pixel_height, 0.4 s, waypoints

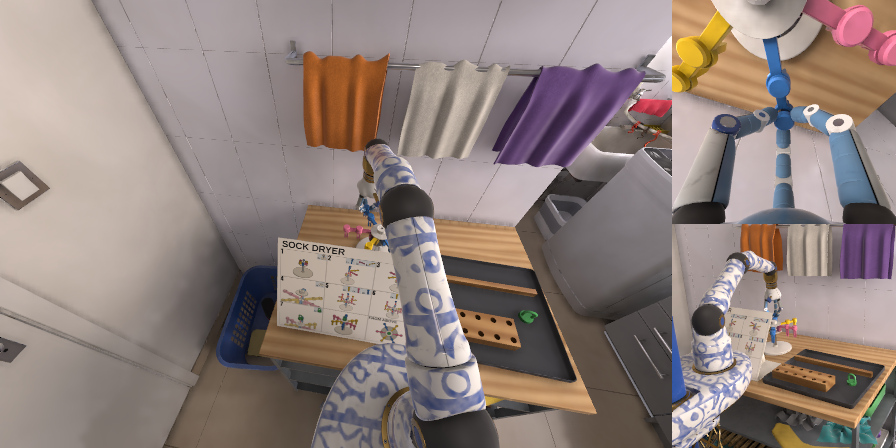R 116 639 666, -1 99 12, -96 -5 29, 19, tips 0 -17 146, 16 9 146, -16 8 146. Base. Camera 797, 0 74 67, 100 0 0

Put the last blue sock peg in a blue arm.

R365207148500500500502t500498500i501501500m499500500
